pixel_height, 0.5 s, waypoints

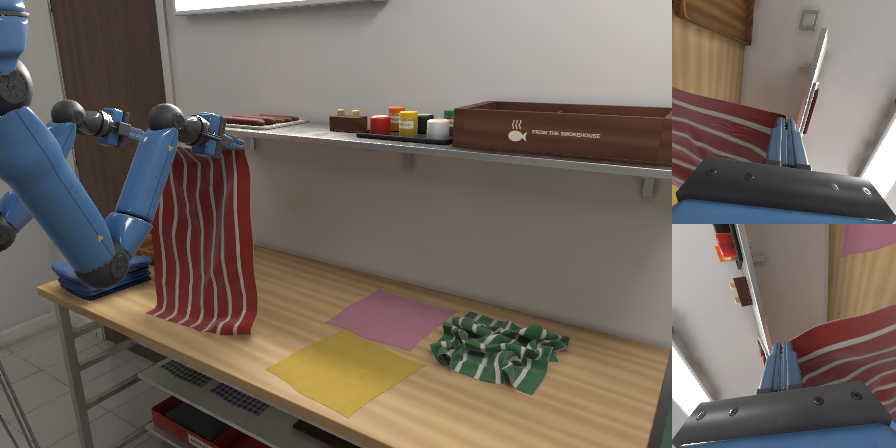R -247 213 1328, 49 35 79, -17 94 -31, 2. L -537 215 1508, 50 36 79, 20 -93 30, 2. Base. Camera 724, -1 30 95, 100 2 0

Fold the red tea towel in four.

R253161457499500500503 L162151456499500501498
